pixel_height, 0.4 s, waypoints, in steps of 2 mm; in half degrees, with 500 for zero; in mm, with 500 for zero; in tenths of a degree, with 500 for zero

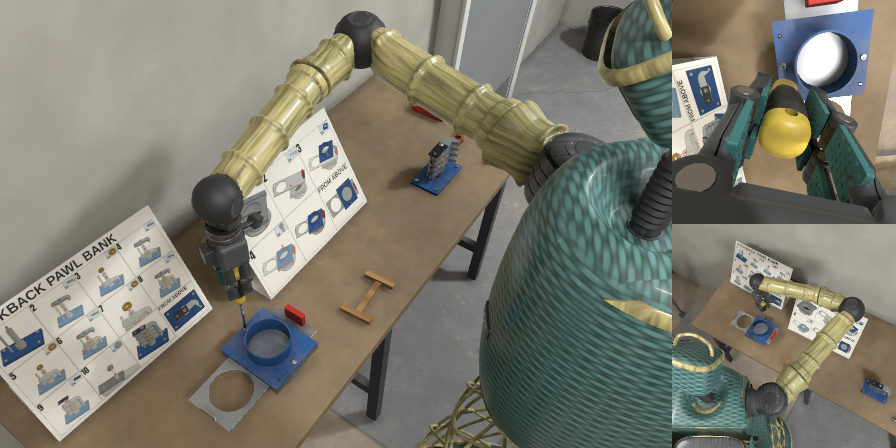R -198 932 702, 0 100 0, 51 0 -86, 31. Base. Camera 2028, 0 74 68, 100 0 0

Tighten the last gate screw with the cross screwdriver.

R235281548500400500479 B500500500
